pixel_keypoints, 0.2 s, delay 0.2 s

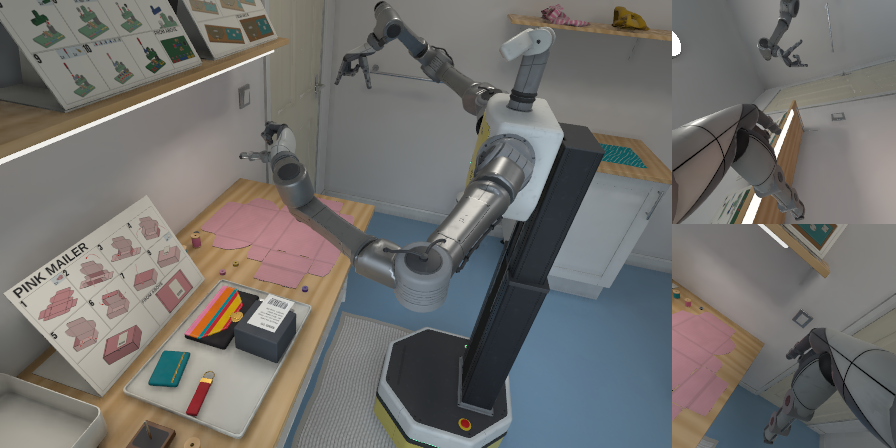R 61 -514 1480, -7 83 55, -96 -21 20, 73, tips 9 -10 133, 17 111 135, 7 47 81, -11 44 72. L -197 -214 1043, -80 -25 54, -50 78 -37, 74, tips 9 10 133, 16 -112 134, 7 -47 81, -11 -44 71. Base. Camera 851, 7 -83 -55

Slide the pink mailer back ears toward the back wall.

R519237502529292501502287502t500500500i500502500m500500500r500500500 L419385513398433542390387515t500500500i500500501m500501500 B500500500
